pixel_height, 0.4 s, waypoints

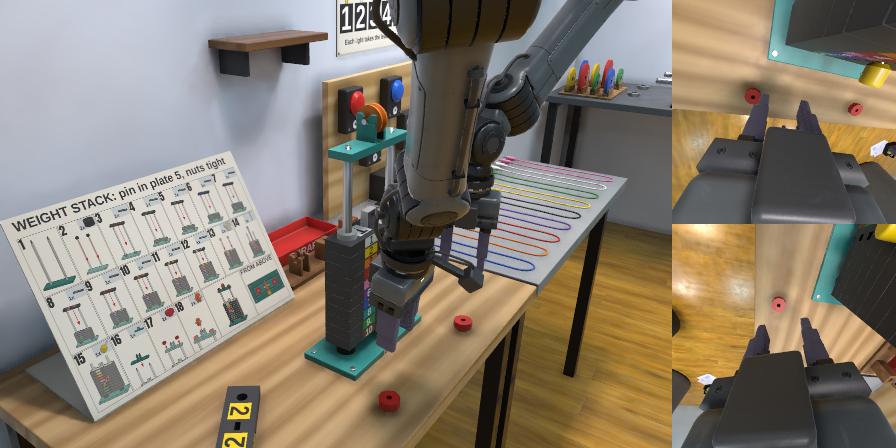R 210 446 871, -1 100 0, -96 -1 28, 47. L 86 478 715, -5 98 21, 56 -14 81, 42. Base. Camera 577, 0 40 92, 100 0 0

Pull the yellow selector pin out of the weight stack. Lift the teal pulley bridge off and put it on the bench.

R453192251500519499502 L403276148538495509500
